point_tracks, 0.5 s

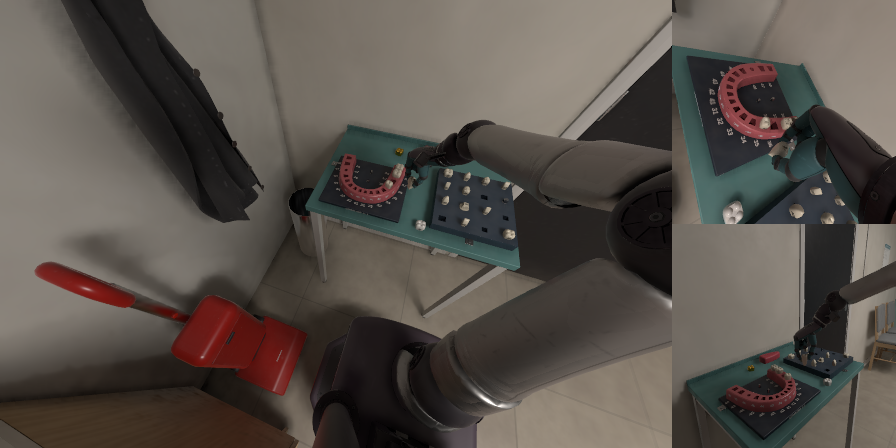R 230 -133 678, 0 56 83, -37 -77 52, 8, tips 15 30 124, 15 62 126, 6 44 64, -10 41 57, -21 41 51. Base. Camera 1416, 0 -56 -83
0: (423.9, 145.3, 0.579)
1: (413.6, 182.1, 0.670)
2: (408.5, 176.0, 0.685)
3: (0.015, 0.030, 0.124)
4: (0.015, 0.062, 0.126)
5: (0.006, 0.044, 0.064)
6: (-0.010, 0.041, 0.057)
7: (-0.021, 0.041, 0.051)
base: (0.000, 0.000, 0.000)

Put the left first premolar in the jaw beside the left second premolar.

0: (393.1, 147.2, 0.622)
1: (387.2, 180.4, 0.717)
2: (383.1, 176.7, 0.726)
3: (0.017, 0.048, 0.118)
4: (0.018, 0.043, 0.119)
5: (0.006, 0.045, 0.063)
6: (-0.010, 0.043, 0.056)
7: (-0.021, 0.042, 0.050)
